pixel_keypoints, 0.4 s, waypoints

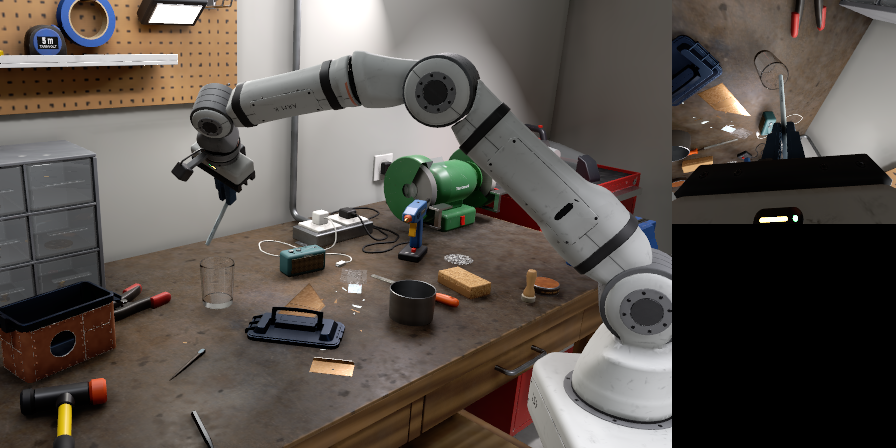R -207 -54 1239, -5 58 81, -81 -50 31, 7. Camera 1481, 4 -95 -31

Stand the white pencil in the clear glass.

R375453547393514543384507542
